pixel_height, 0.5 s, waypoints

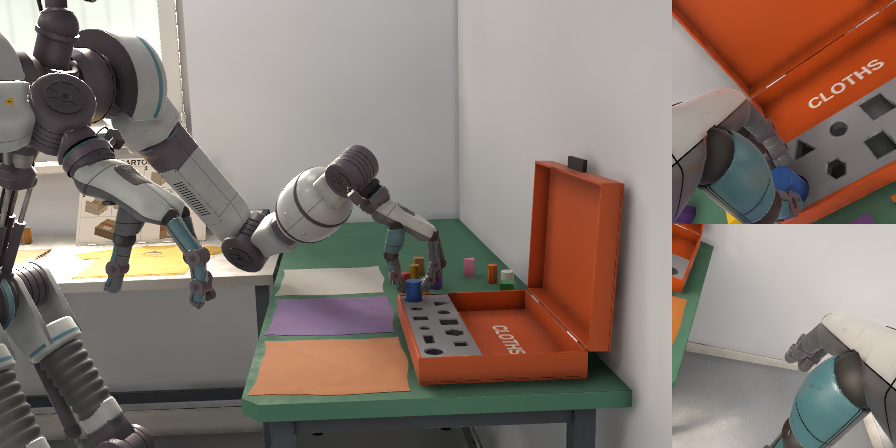R -242 238 913, 0 100 0, 91 0 -41, 119, tips 21 -14 152, 30 130 154, 6 130 155. L 141 378 1398, 0 100 0, -100 0 -1, 25, tips 21 -33 154, 30 -79 155, 6 -79 155. Camera 461, -1 18 98, 100 4 0

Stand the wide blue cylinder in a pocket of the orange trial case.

R156284223t500500500i500500500 L413287071500500500485t500493499i500505499m500502499
